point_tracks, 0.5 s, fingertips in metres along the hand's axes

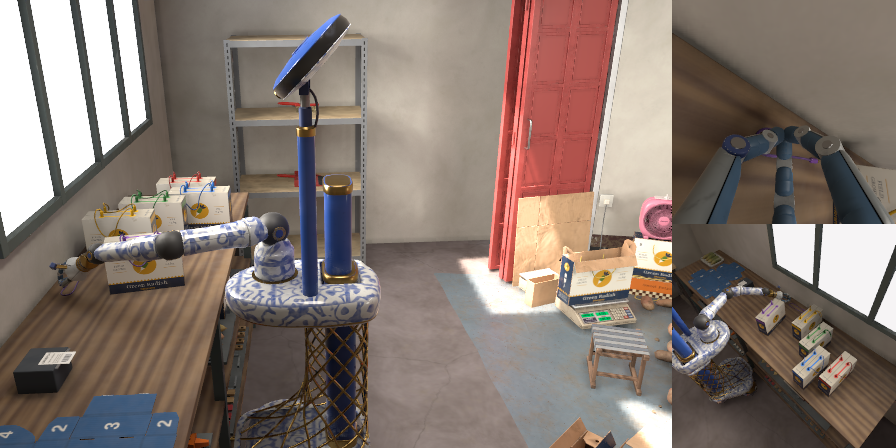R -994 202 2184, -73 40 55, 12 -72 69, 0, tips 0 -7 147, 7 4 147, -6 4 147. Base. Camera 1039, -1 -93 -36
0: (78.1, 266.7, 2.118)
1: (60.6, 280.8, 2.177)
2: (62.9, 276.5, 2.191)
3 thumb: (0.000, -0.007, 0.147)
4 index: (0.007, 0.004, 0.147)
5 middle: (-0.006, 0.004, 0.147)
base: (0.000, 0.000, 0.000)

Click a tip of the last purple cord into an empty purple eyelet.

0: (78.5, 269.1, 2.137)
1: (61.8, 283.2, 2.198)
2: (64.2, 279.0, 2.212)
3 thumb: (0.000, -0.003, 0.144)
4 index: (0.001, 0.000, 0.144)
5 middle: (0.000, 0.001, 0.144)
